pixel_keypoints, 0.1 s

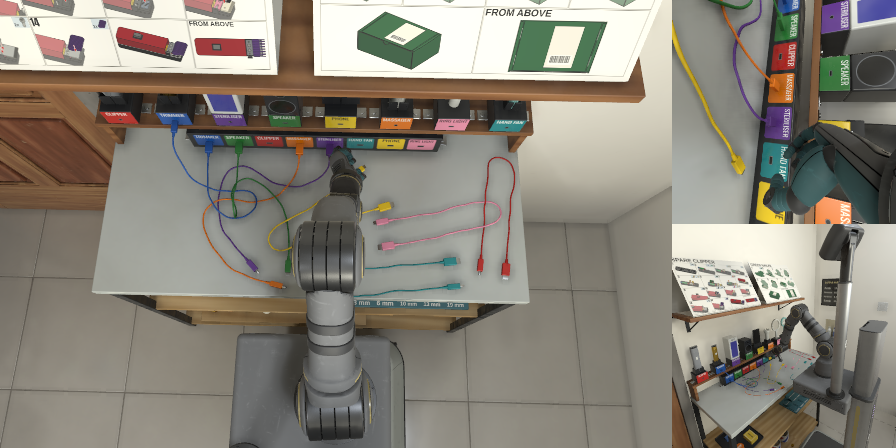R 44 -133 1164, 51 -15 85, -54 -82 18, 14, tips 14 21 90, 14 58 91, 5 36 62. Base. Camera 1145, 0 -29 -96

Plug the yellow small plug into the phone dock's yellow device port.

R489422519525420513513401515t500500500i499500501m500500500 B500500500
